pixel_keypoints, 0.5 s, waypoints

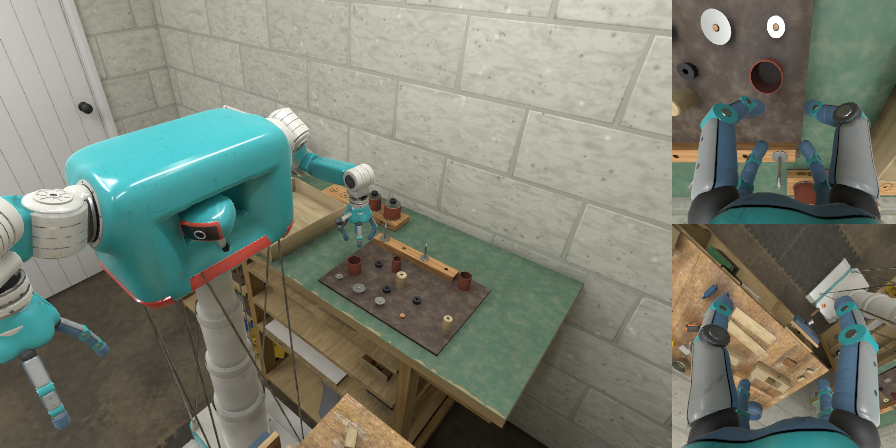R -365 194 507, -4 86 51, 68 -35 64, 126, tips 0 -73 123, 72 0 123, 0 72 123, -72 0 123. L 70 41 1307, 2 82 58, -100 4 -3, 59, tips 0 36 123, 36 0 123, 0 -36 123, -36 0 123. Base. Camera 901, -1 -82 -58

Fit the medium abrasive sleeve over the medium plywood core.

R169624499 L518494482506543483530541483t500499500i500500500m500500500r500500500 B500500500
